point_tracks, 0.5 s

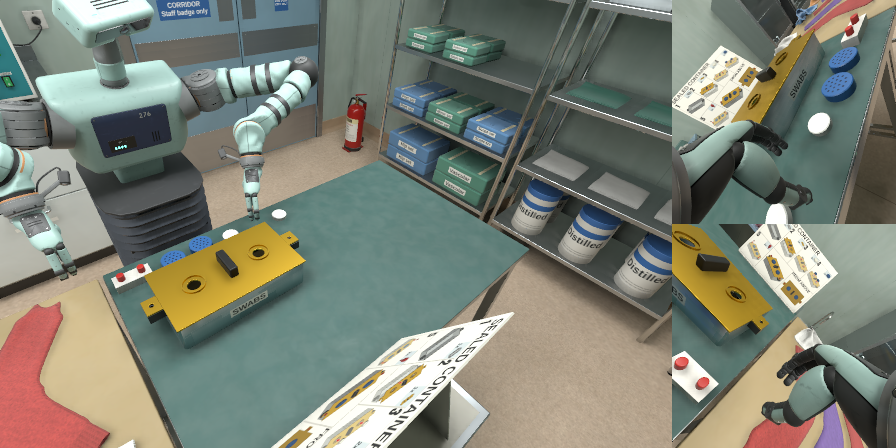R -524 79 689, -8 74 67, 65 55 -53, 34, tips 13 16 104, 18 63 105, 3 63 105. L -231 -41 985, -6 77 64, -24 -63 73, 56, tips 13 -5 105, 17 -74 105, 3 -74 105. Base. Camera 1517, 6 -76 -65
0: (35.7, 217.0, 0.609)
1: (61.7, 255.3, 0.704)
2: (68.7, 272.2, 0.675)
3: (0.013, 0.016, 0.104)
4: (0.018, 0.063, 0.105)
5: (0.003, 0.063, 0.105)
10: (247.5, 171.0, 0.908)
11: (250.6, 200.2, 1.013)
12: (252.6, 216.6, 0.957)
13: (0.013, -0.005, 0.105)
14: (0.017, -0.074, 0.105)
15: (0.003, -0.074, 0.105)
base: (0.000, 0.000, 0.000)

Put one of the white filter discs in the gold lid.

0: (35.8, 216.9, 0.609)
1: (61.8, 255.2, 0.704)
2: (68.8, 272.2, 0.675)
5: (0.003, 0.062, 0.105)
10: (263.4, 168.2, 0.925)
11: (264.7, 196.8, 1.031)
12: (267.7, 213.1, 0.975)
